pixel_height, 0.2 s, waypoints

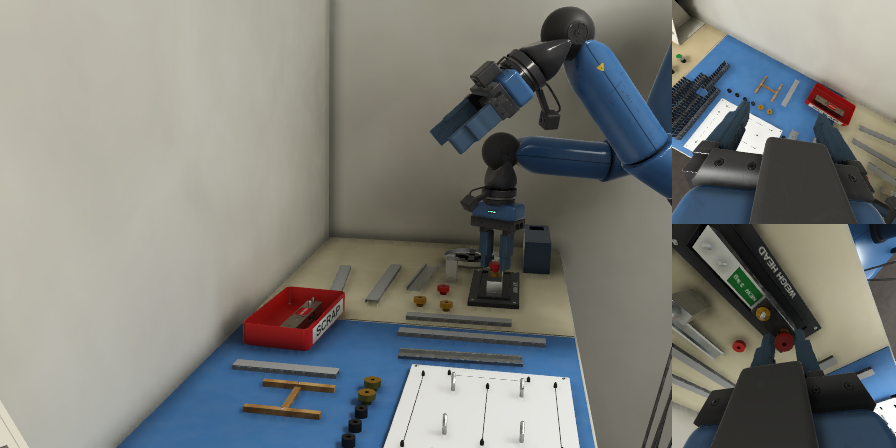R 322 418 1570, 0 100 0, 77 0 -64, 31. L 166 125 1174, -74 66 -10, -13 0 99, 94. Base. Camera 497, 0 21 98, 100 0 0

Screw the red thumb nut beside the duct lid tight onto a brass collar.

R495261078500500500508 L449136371 B500500500
